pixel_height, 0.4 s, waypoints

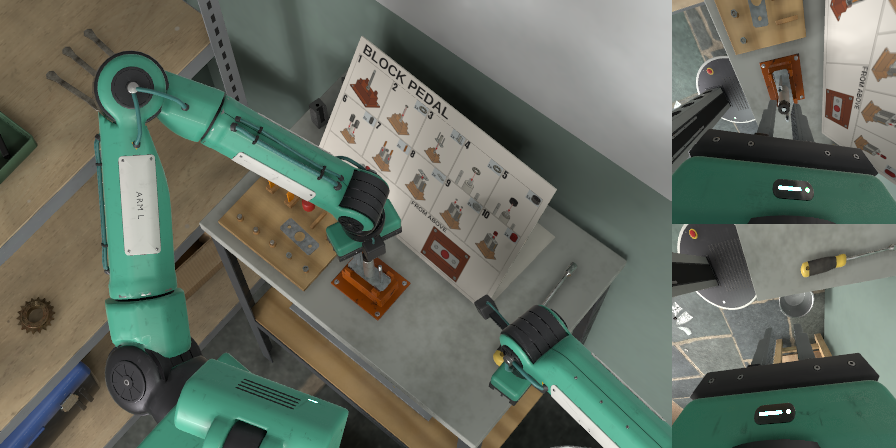R 163 1653 454, -1 100 0, 65 1 76, 29. L -67 1713 693, 0 100 0, 90 0 45, 22. Base. Camera 1857, -6 91 40, 100 7 0

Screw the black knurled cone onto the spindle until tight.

R519380203 L366252144500501500478 B500500500
